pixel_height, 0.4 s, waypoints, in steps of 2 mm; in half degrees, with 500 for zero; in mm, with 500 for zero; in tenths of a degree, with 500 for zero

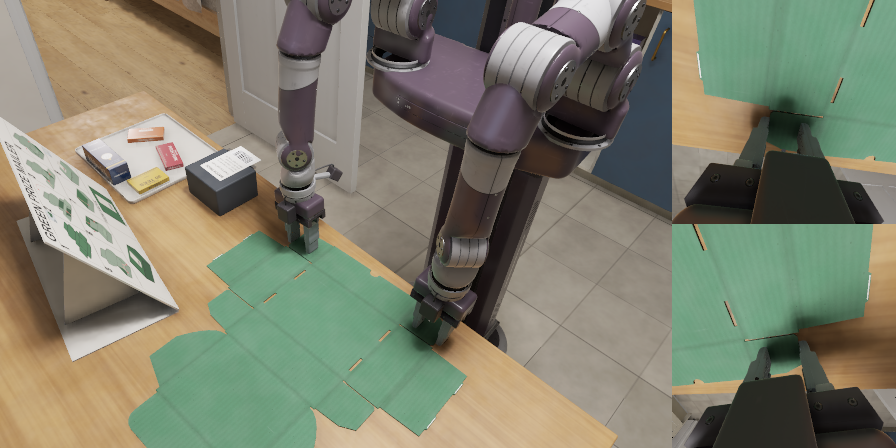R -46 783 789, 6 100 -5, -74 8 67, 42. L 195 783 573, -5 100 5, -75 -7 66, 42. Base. Camera 1617, 2 68 73, 100 -3 0

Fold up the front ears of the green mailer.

R304234428497500496498 L429317429503500503498 B500500500
